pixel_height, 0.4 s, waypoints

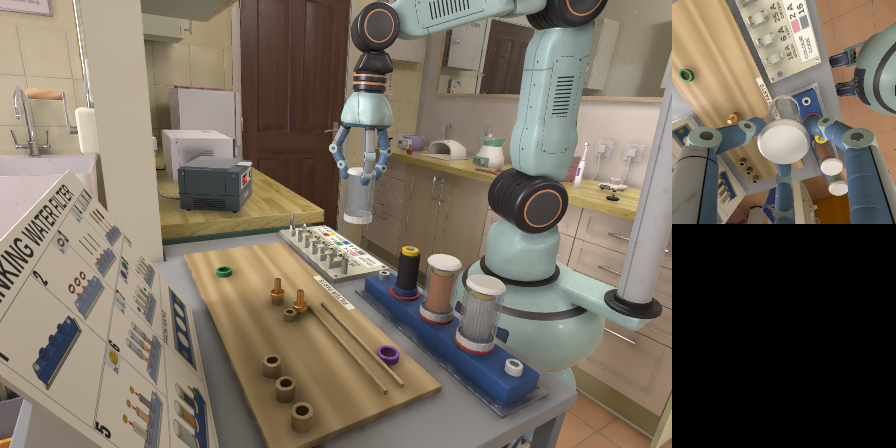R 58 133 720, 0 100 1, 92 1 -40, 48, tips 0 -32 146, 27 17 146, -27 16 146. Base. Camera 382, 2 31 95, 100 -6 0

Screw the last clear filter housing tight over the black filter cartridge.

R415193234499447499485t500525490i472481485m528483485 B500500500
